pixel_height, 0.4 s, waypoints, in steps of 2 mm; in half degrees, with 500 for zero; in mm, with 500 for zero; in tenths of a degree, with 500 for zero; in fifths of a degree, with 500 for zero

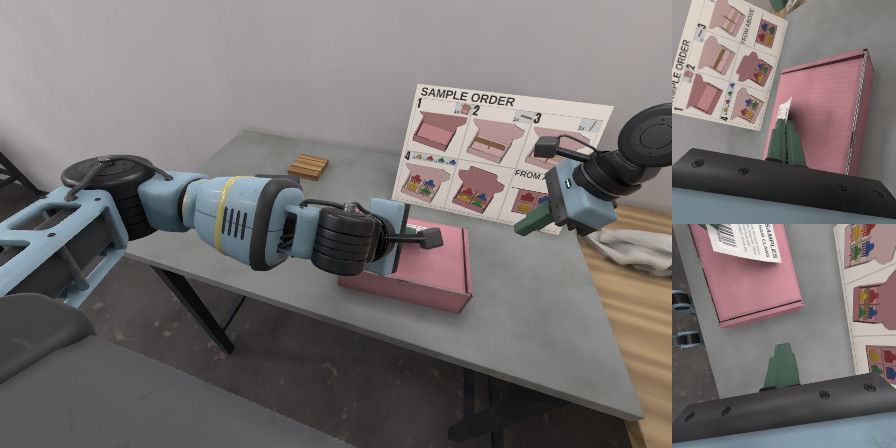R 333 349 330, -24 95 20, 30 -12 95, 0. L 134 372 335, 61 57 56, -17 78 -61, 0. Base. Head 19 46. Camera 1339, 0 72 70, 100 0 0

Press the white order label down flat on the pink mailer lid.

R522226495 L405242476500500499499 B500500500
